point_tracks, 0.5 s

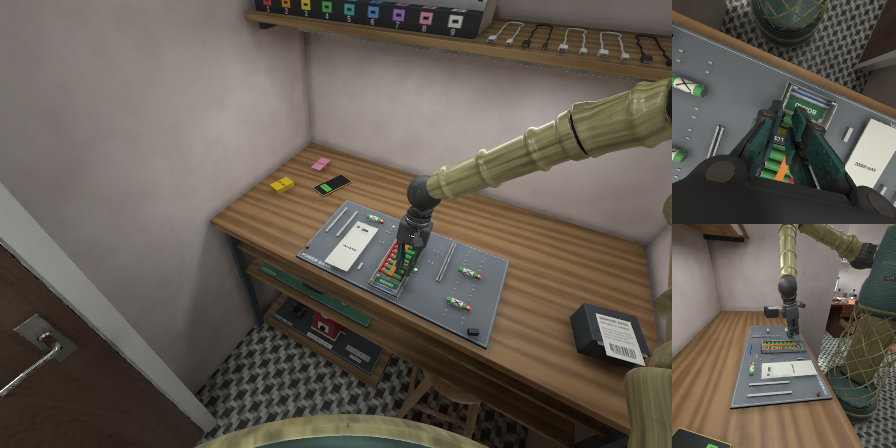R 198 118 892, -9 84 53, -90 -29 32, 15. Base. Camera 796, 0 -72 -69
0: (413.8, 229.2, 0.829)
1: (410.4, 266.3, 0.887)
2: (398.5, 262.2, 0.898)
base: (0.000, 0.000, 0.000)

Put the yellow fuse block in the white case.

0: (393.6, 239.2, 0.831)
1: (388.6, 275.9, 0.887)
2: (379.8, 272.0, 0.897)
